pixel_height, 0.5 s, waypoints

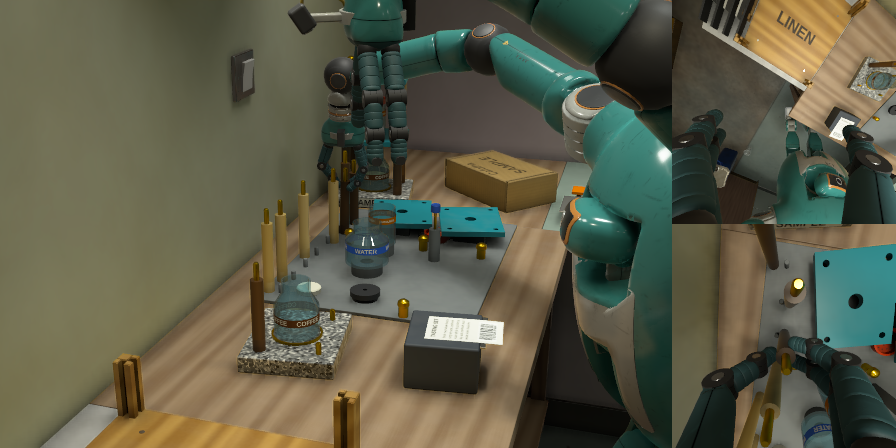R 12 580 1841, 1 99 15, 99 0 -13, 11, tips 0 -15 145, 12 12 146, -12 13 147. L 35 235 919, 0 100 0, -16 0 99, 126, tips 0 75 145, 12 -74 147, -12 -74 147. Base. Camera 703, 0 34 94, 100 1 0

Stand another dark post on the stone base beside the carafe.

R345153188500500500489t500515493i500490496m500488495 L371130468 B500500500
